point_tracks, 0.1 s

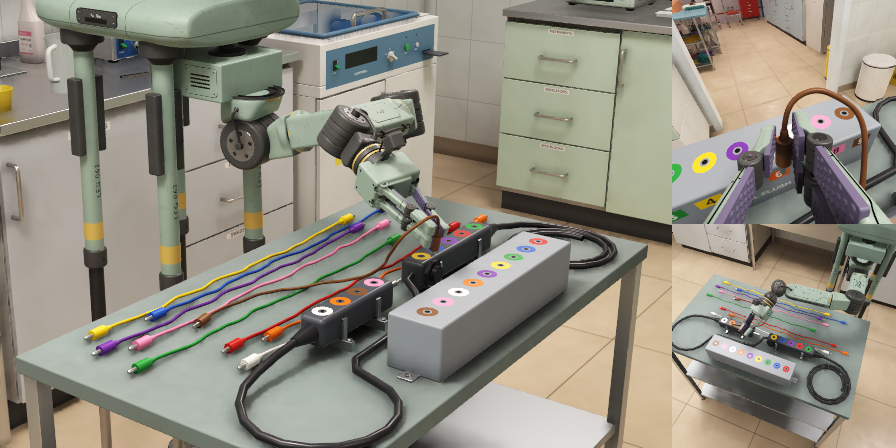R 144 6 1680, 54 63 -56, -83 27 -49, 14. Base. Camera 1576, 1 -94 -33
0: (386.1, 178.5, 1.748)
1: (439.9, 224.0, 1.689)
2: (422.0, 230.1, 1.672)
base: (0.000, 0.000, 0.000)

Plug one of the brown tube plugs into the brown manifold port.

0: (378.1, 202.5, 1.706)
1: (435.9, 242.1, 1.641)
2: (425.9, 245.8, 1.629)
